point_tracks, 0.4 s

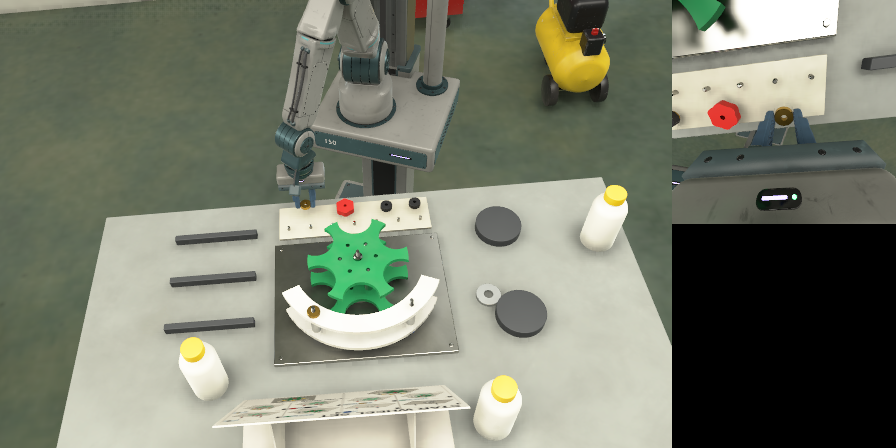R -77 -54 1588, 6 61 79, -100 6 4, 27. Base. Camera 1259, -7 -61 -79
0: (299.0, 168.6, 1.493)
1: (313.6, 200.7, 1.587)
2: (294.9, 201.8, 1.588)
base: (0.000, 0.000, 0.000)

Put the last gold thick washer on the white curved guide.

0: (309.7, 161.7, 1.400)
1: (319.0, 196.4, 1.495)
2: (310.5, 197.0, 1.496)
